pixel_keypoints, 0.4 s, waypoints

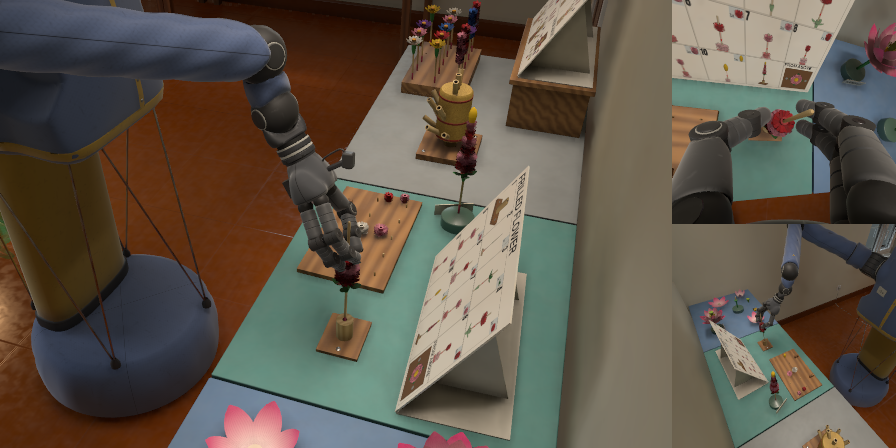R 23 44 1178, 46 86 23, -30 39 -87, 32, tips 0 -29 176, 15 25 177, -15 28 179. Camera 981, 1 -79 -62

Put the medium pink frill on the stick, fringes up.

R479443499515524501506546497t500499500i500504501m500500500
